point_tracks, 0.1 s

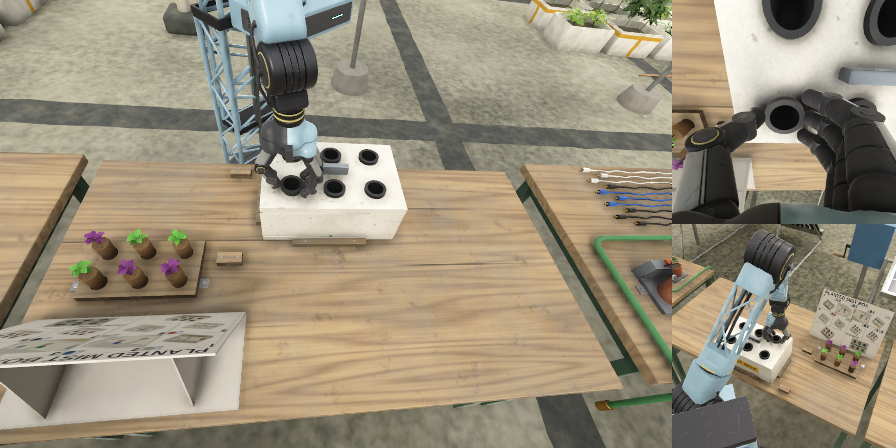R -107 -103 743, -9 58 81, 99 -1 12, 50, tips 0 -37 176, 30 31 178, 0 37 178, -30 31 178. Camera 716, 12 -58 -81
0: (288.8, 140.2, 0.646)
1: (275.4, 179.8, 0.739)
2: (304.9, 180.1, 0.747)
3: (0.000, -0.037, 0.176)
4: (0.030, 0.031, 0.178)
5: (0.000, 0.037, 0.178)
6: (-0.030, 0.031, 0.178)

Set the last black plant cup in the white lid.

0: (288.7, 140.1, 0.645)
1: (278.5, 179.8, 0.739)
2: (301.7, 180.0, 0.746)
3: (0.000, -0.034, 0.176)
5: (0.000, 0.032, 0.178)
